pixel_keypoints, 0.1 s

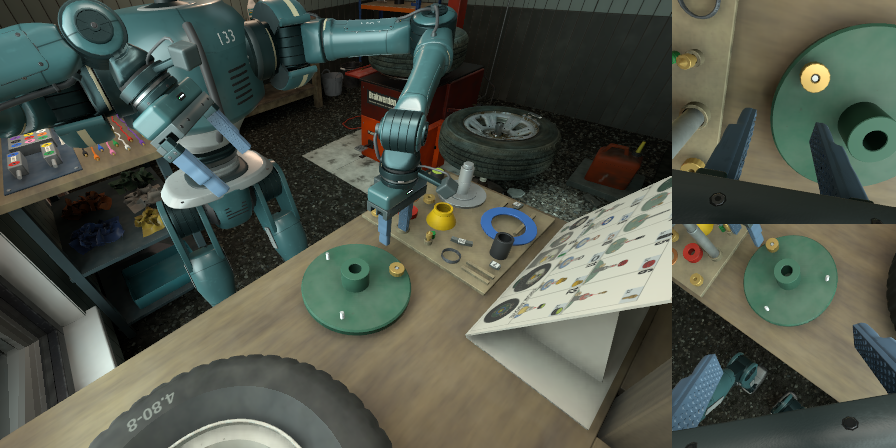R -159 -91 476, 59 62 52, -5 67 -74, 110. L 116 14 619, 6 75 65, -74 47 -48, 46. Base. Camera 526, -6 -75 -66

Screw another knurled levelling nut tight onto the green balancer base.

R326312499 L558403518550497506558467527 B500500500
